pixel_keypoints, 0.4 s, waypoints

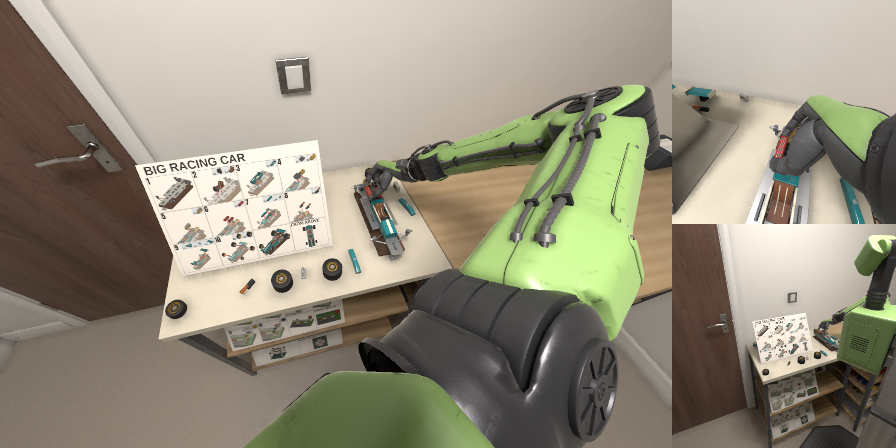R 105 -105 763, -50 62 60, -22 -76 61, 25, tips 17 19 124, 15 74 125, 7 45 63, -10 43 56. Base. Head -38 52. Camera 627, 0 -61 -79

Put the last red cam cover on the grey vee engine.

R559403502535453508532443496t500508499i501492499m500500500r500499500 B500500500
